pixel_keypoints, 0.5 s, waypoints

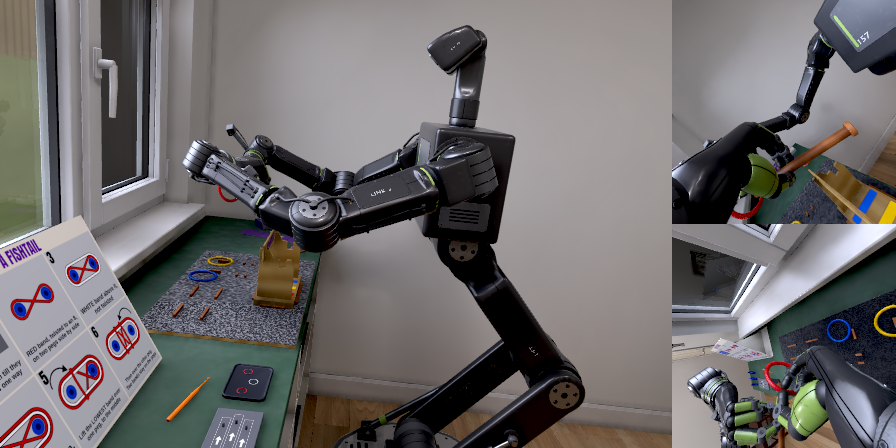R -249 -115 1330, 27 19 -94, -67 74 -4, 0, tips 18 36 107, 19 53 108, 7 44 67, -10 42 60, -21 40 54. L -186 -70 1265, 14 68 72, -46 69 -56, 9, tips 14 -34 125, 23 -58 125, 6 -58 125, -10 -43 56, -22 -42 51. Base. Camera 515, 10 -97 -24

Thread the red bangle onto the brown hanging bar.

R404425491t500503499i501496498m500500500r500500499l500500500 L410399500421460502425452498t500489497i499505498m500506497r500500500l501501501 B500500500
